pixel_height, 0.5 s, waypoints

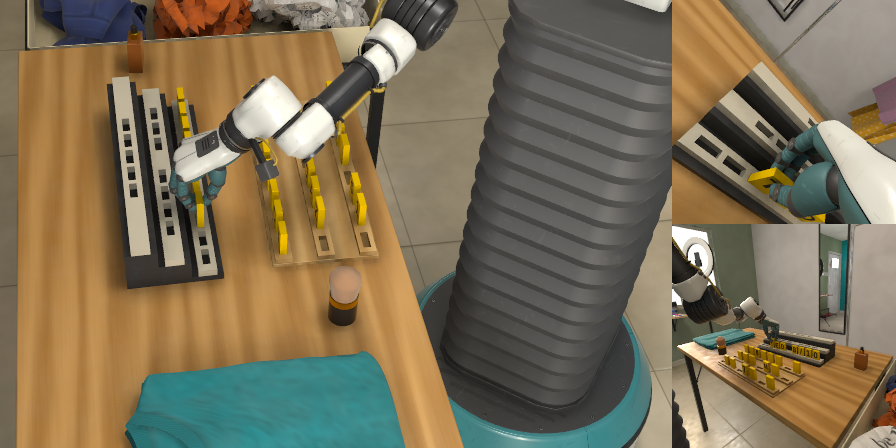R -142 1253 1282, -5 99 15, -98 -2 -22, 6, tips 15 36 125, 23 57 126, 6 57 126, -10 42 56, -22 42 51. Base. Camera 1322, 4 71 70, 100 -6 0

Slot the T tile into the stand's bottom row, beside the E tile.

R198203060500500500494t500515495i499493498m499492496r500500500l500500500 B500500500
